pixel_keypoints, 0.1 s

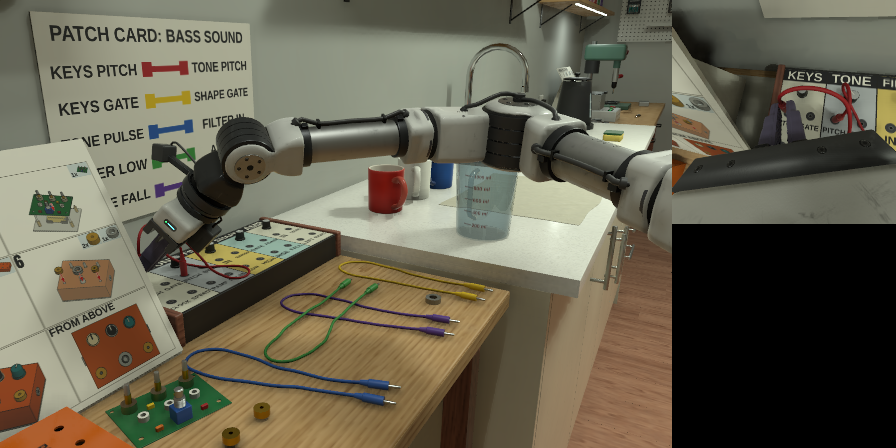R -263 54 763, -67 65 36, 21 -30 93, 9. Base. Camera 342, 0 -95 -30

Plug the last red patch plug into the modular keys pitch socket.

R361475503307564508314556497 B500500500
